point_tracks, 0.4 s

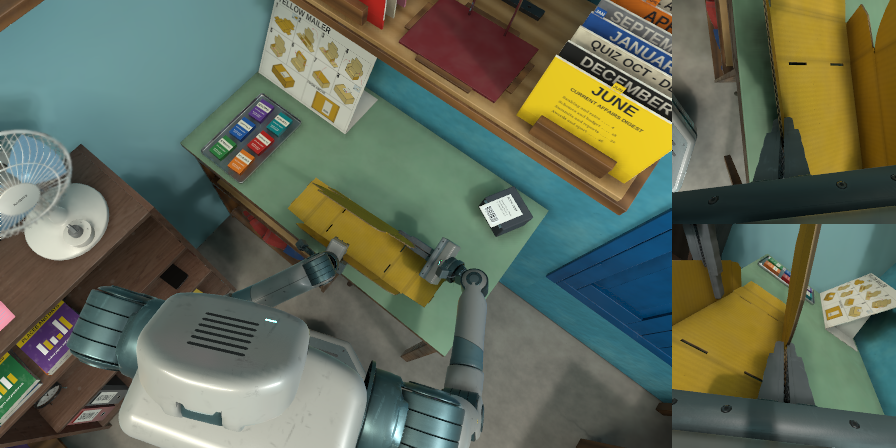R 200 36 1334, -67 -49 55, 50 -85 -15, 3. L 16 89 1370, 23 -10 97, 47 -86 -20, 3. Base. Camera 1369, 0 -35 -94
0: (432.9, 256.2, 1.267)
1: (399.5, 238.1, 1.335)
2: (403.4, 231.8, 1.332)
10: (331.0, 258.6, 1.254)
11: (342.0, 248.6, 1.368)
12: (338.5, 254.7, 1.372)
base: (0.000, 0.000, 0.000)

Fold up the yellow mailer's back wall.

0: (437.4, 249.7, 1.269)
1: (402.6, 233.2, 1.335)
2: (406.2, 227.6, 1.335)
10: (334.3, 255.2, 1.255)
11: (343.9, 247.3, 1.371)
12: (340.9, 252.8, 1.374)
